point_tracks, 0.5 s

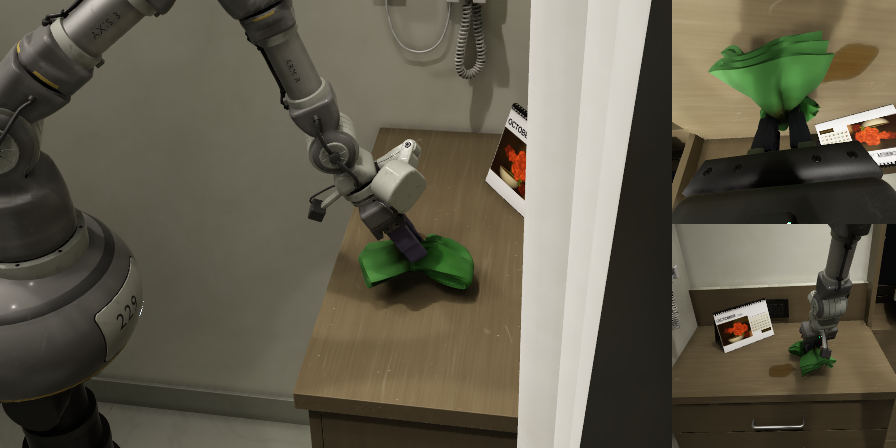R 117 34 1541, 55 66 51, -8 -57 82, 18. Camera 1836, -5 -82 -58
0: (370.4, 191.6, 1.479)
1: (414.8, 253.4, 1.525)
2: (411.2, 238.4, 1.557)

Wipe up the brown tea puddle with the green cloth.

0: (366.2, 205.6, 1.548)
1: (408.8, 260.0, 1.603)
2: (404.3, 248.9, 1.627)
